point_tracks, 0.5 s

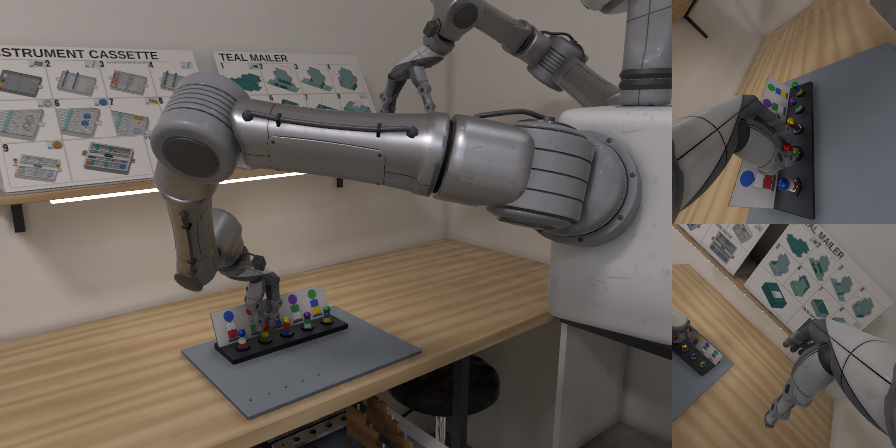R 151 -228 1161, 3 97 23, -73 -14 67, 104, tips 9 -10 133, 25 112 135, 7 113 135, -11 113 131. L -143 196 1088, 3 98 22, -44 21 -87, 13, tips 16 -36 134, 26 -65 136, 7 -66 135, -11 -47 60. Base. Camera 497, -2 -97 -23
0: (406.3, 56.0, 1.134)
1: (430.8, 115.2, 1.119)
2: (383.1, 115.0, 1.203)
3: (0.009, -0.010, 0.133)
4: (0.025, 0.112, 0.135)
5: (0.007, 0.113, 0.135)
6: (-0.011, 0.113, 0.131)
10: (259.7, 264.0, 1.062)
11: (258.3, 325.1, 1.074)
12: (267.7, 319.0, 1.103)
13: (0.016, -0.036, 0.134)
14: (0.026, -0.065, 0.136)
15: (0.007, -0.066, 0.135)
16: (-0.011, -0.047, 0.060)
base: (0.000, 0.000, 0.000)

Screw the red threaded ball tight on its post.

0: (406.7, 56.0, 1.135)
1: (431.1, 115.2, 1.120)
2: (383.5, 114.9, 1.203)
10: (260.5, 262.7, 1.064)
11: (268.7, 323.5, 1.076)
12: (259.0, 317.2, 1.107)
13: (0.015, -0.032, 0.134)
14: (0.025, -0.069, 0.136)
15: (0.007, -0.069, 0.136)
16: (-0.011, -0.043, 0.070)
